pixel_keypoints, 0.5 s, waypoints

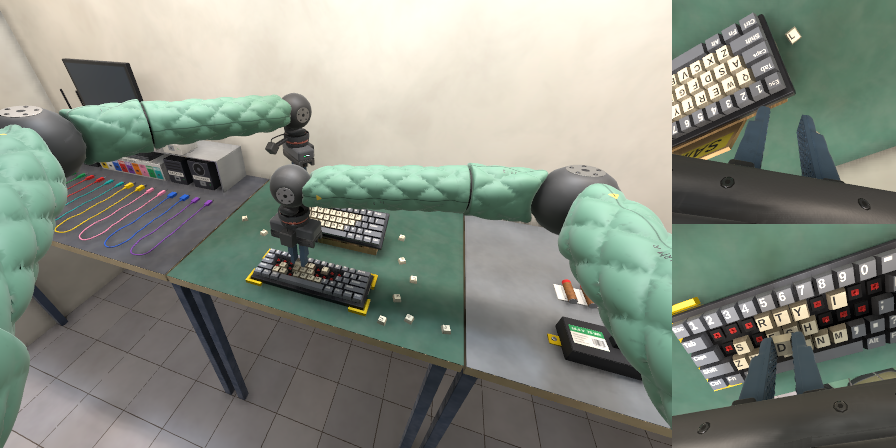R -91 88 732, 0 80 60, 91 24 -33, 16. L -108 -126 888, 0 80 60, -53 -50 68, 28. Camera 573, 0 -80 -60

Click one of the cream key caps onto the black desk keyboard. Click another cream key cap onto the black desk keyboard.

R447497522449552515456554524 L473384622473430613476440613
